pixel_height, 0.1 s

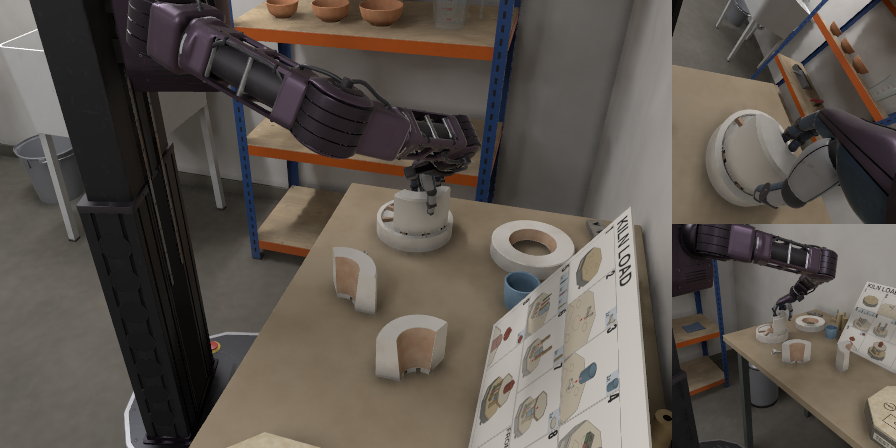R 155 604 974, 8 99 6, -28 -4 96, 53, tips 17 10 105, 19 76 106, 3 75 105, -8 33 56, -17 33 50. Base. Camera 712, -1 56 83, 100 2 0

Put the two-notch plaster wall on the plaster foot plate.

R425198108500500500505t497495499i501498499m502499499r500500500l500500500 B500500500
